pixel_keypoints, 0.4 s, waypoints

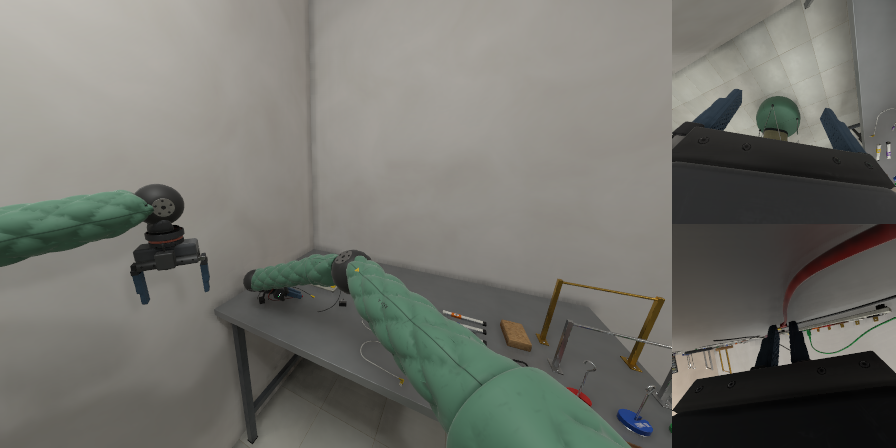R -169 319 1009, 77 42 47, -40 -25 88, 15. L -376 160 531, -1 96 27, 90 -11 41, 110. Camera 593, 1 -96 -27

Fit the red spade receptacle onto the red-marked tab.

R438592501464609495461600506 L333528501373590501307609501
